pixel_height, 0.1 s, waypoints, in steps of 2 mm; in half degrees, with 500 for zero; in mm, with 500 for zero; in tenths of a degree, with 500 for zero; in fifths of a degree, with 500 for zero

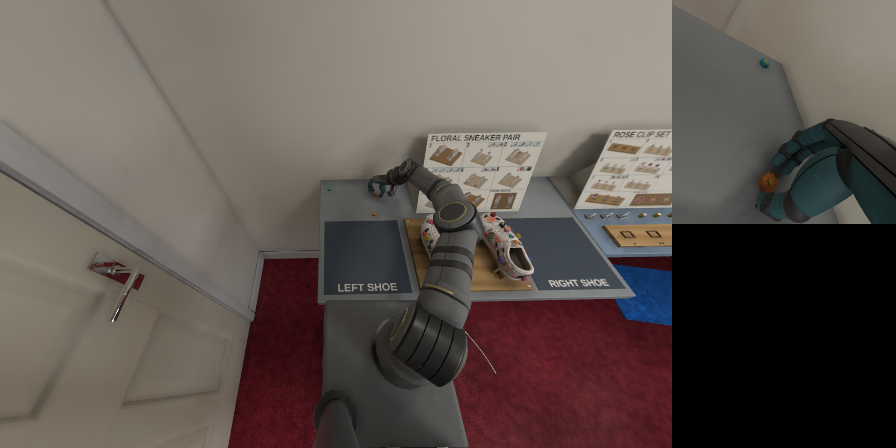R 170 717 641, -1 100 0, -70 0 71, 28, tips 13 19 105, 20 59 105, 6 60 105. Base. Head 0 56. Camera 1536, 0 83 56, 100 0 0

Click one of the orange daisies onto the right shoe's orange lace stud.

R375193407500500500496t500503500i500497500m500497500 B500501500 E497499
